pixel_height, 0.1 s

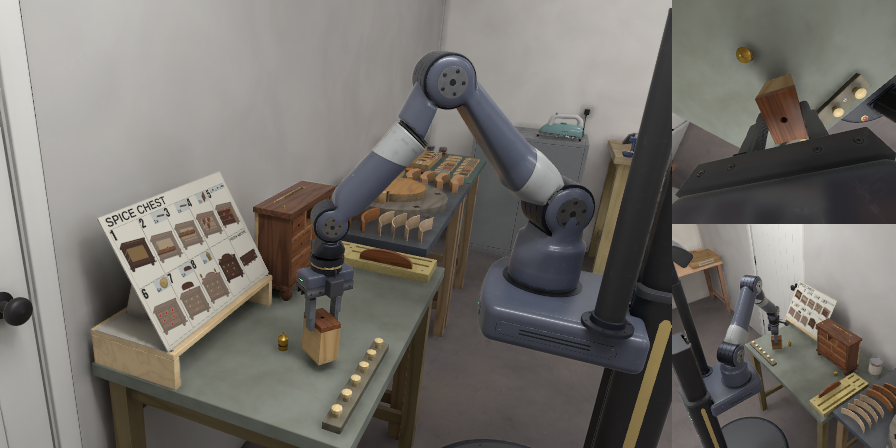R 1 580 979, -2 100 0, 84 2 54, 46. Base. Camera 685, 2 35 94, 100 -5 0

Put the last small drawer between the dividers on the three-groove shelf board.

R324311113503473511488 B500500500
